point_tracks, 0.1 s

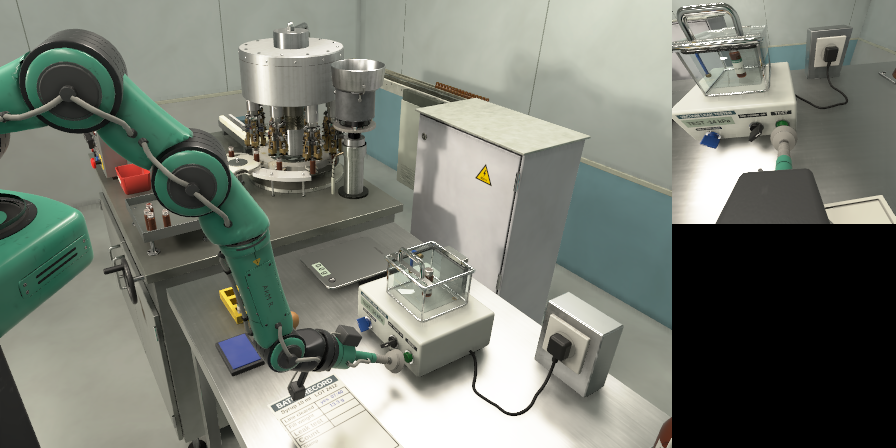R 112 260 1003, 74 26 63, 50 42 -76, 40. Camera 758, 0 -88 -48
0: (348.8, 353.8, 0.928)
1: (385.3, 350.7, 1.026)
2: (403.9, 370.3, 0.980)

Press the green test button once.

0: (336.7, 342.9, 0.900)
1: (375.4, 340.8, 0.998)
2: (394.1, 360.4, 0.953)
